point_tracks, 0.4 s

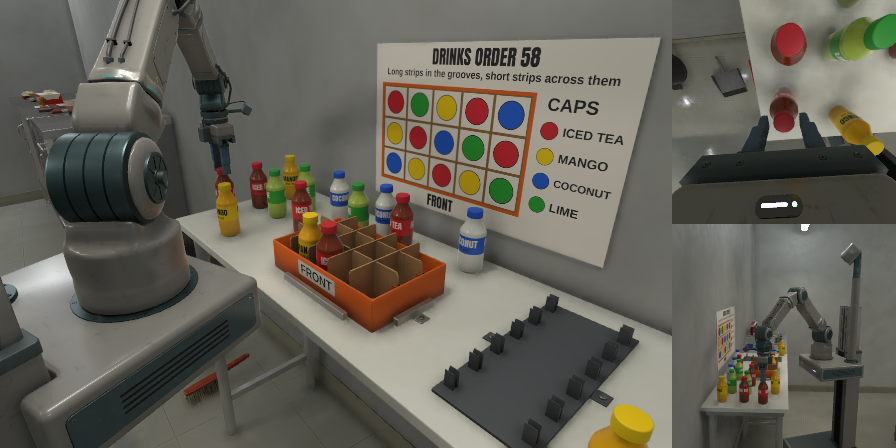R -306 -151 1143, 3 92 39, 63 29 -73, 43. Base. Camera 434, -2 -92 -39
0: (214.9, 121.9, 1.096)
1: (216.2, 164.8, 1.166)
2: (226.4, 169.3, 1.120)
base: (0.000, 0.000, 0.000)

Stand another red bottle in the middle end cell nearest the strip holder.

0: (215.1, 123.9, 1.098)
1: (216.4, 166.6, 1.168)
2: (226.6, 171.2, 1.122)
